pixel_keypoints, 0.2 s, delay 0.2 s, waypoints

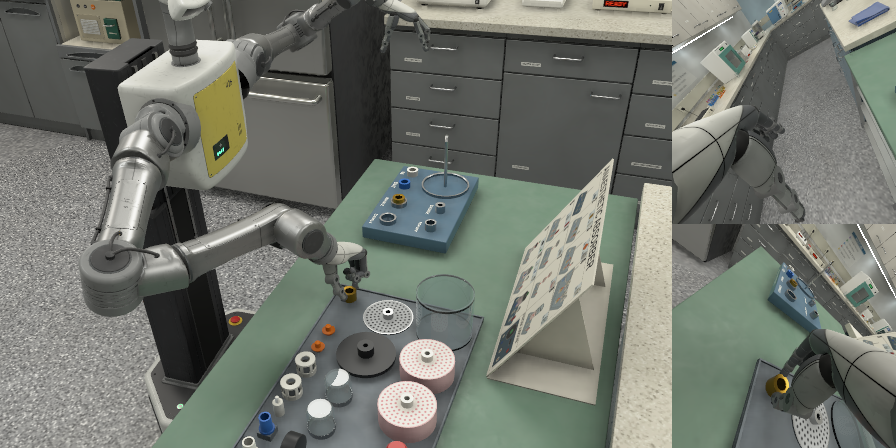R 28 140 1428, 18 86 48, 63 -48 61, 13, tips 15 29 134, 17 71 135, 7 47 77, -11 43 68. L 198 -512 1937, 6 83 56, -100 8 -1, 104, tips 9 10 133, 25 -112 135, 7 -113 135, -11 -113 131. Base. Camera 954, -7 -82 -56

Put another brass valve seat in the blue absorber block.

R507474498514551500520543494t501511497i502487497m500500495r500501495 L566174500 B500500500
